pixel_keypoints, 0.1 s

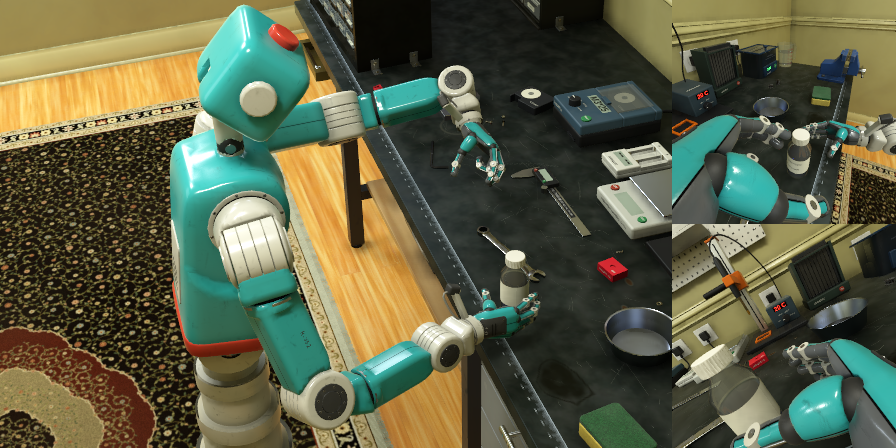R 266 109 1714, 32 -48 82, 95 10 -31, 63, tips 10 -8 81, 14 69 82, 3 70 83, -8 70 80, -19 69 68. L 216 -76 1767, -34 92 -20, -87 -23 43, 49, tips 10 -1 82, 15 -61 83, 4 -60 83, -6 -26 44, -14 -25 39. Camera 1165, -7 -81 -58

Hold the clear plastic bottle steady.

R661650517650582516702591516t500500500 L658325500614418501656433500t500500500i500500500m500500500r501500500l500500500
